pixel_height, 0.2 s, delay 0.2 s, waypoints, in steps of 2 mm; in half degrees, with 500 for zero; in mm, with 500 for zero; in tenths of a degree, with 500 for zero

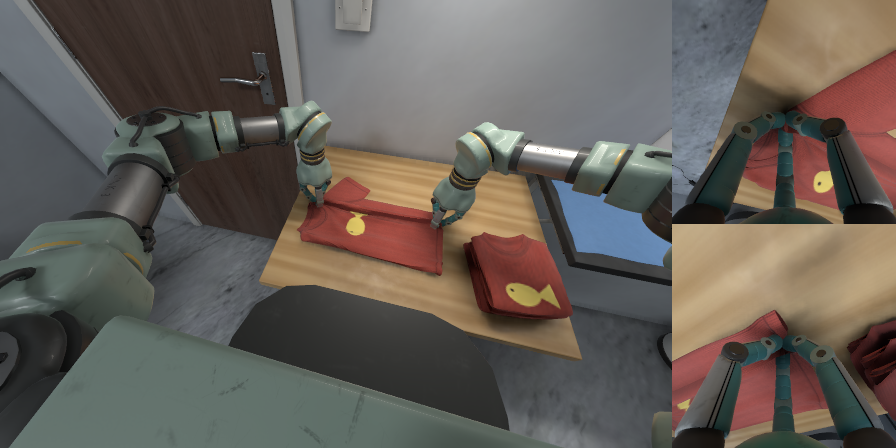R 281 530 397, 0 100 0, 28 0 -96, 2, tips 0 -10 146, 5 3 148, -11 4 147. L -57 531 481, 0 100 0, 69 0 72, 3, tips 0 10 146, 5 -3 147, -12 -4 146. Base. Camera 1349, 0 81 59, 100 0 0

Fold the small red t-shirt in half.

R440219416500500500537t500529480i463479462m535481468 L316196415501500499533t500472481i466521464m534517471 B500500500
